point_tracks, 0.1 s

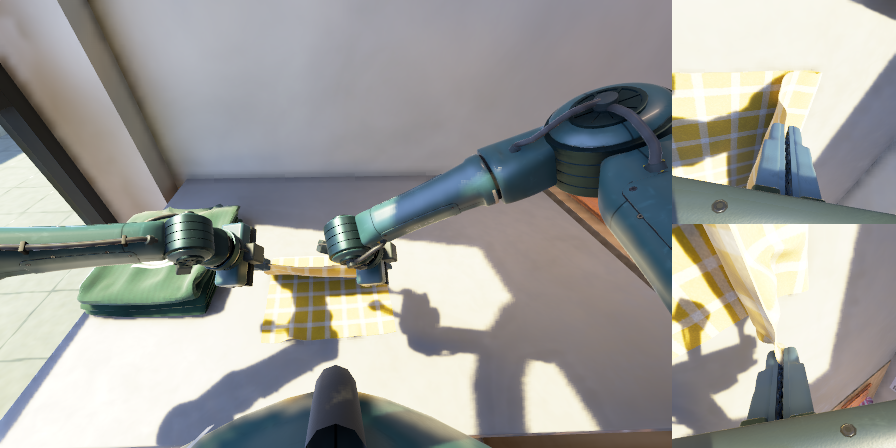R 110 87 565, 45 30 84, -3 -94 35, 2. L -157 89 561, 26 32 91, -4 -94 34, 2. Base. Head 0 41. Camera 1339, 0 -75 -66
0: (365.5, 251.1, 0.464)
1: (385.3, 267.6, 0.561)
2: (384.3, 257.6, 0.569)
10: (227.8, 251.6, 0.452)
11: (263.3, 258.7, 0.565)
12: (262.7, 268.6, 0.557)
base: (0.000, 0.000, 0.000)
head: (-0.001, 0.722)

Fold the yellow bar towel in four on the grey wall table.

0: (366.5, 264.8, 0.455)
1: (386.6, 281.1, 0.549)
2: (385.5, 270.4, 0.558)
10: (225.8, 267.1, 0.443)
11: (262.1, 272.5, 0.555)
12: (261.5, 281.9, 0.548)
head: (-0.001, 0.723)
